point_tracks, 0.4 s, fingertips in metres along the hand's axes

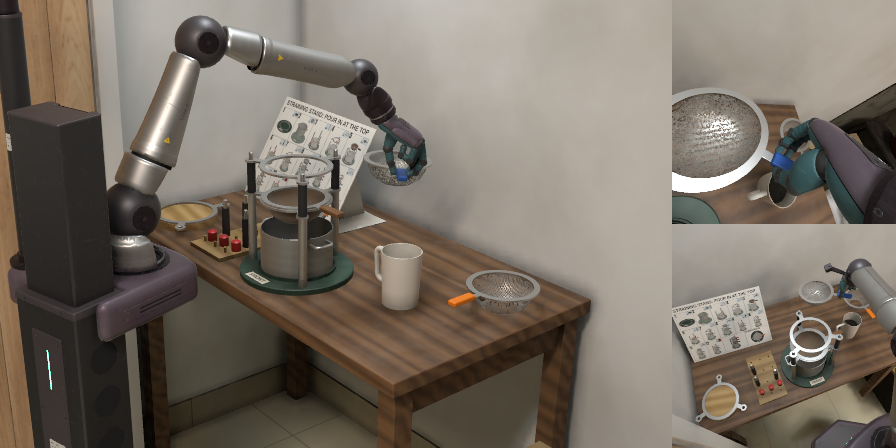R 143 -118 2109, -10 89 45, 100 9 4, 16, tips 15 32 124, 24 63 125, 6 63 124, -10 43 56, -22 42 51. Base. Camera 937, 1 -93 -36
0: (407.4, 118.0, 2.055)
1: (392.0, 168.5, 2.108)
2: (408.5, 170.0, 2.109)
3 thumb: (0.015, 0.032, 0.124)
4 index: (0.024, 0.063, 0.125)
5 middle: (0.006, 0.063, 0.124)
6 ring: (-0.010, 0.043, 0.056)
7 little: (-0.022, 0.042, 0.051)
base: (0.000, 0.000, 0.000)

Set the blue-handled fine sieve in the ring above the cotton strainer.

0: (362.8, 93.1, 2.034)
1: (350.3, 146.4, 2.078)
2: (358.8, 145.9, 2.088)
3 thumb: (0.018, 0.056, 0.114)
4 index: (0.021, 0.049, 0.120)
5 middle: (0.005, 0.053, 0.120)
6 ring: (-0.010, 0.044, 0.055)
7 little: (-0.022, 0.042, 0.050)
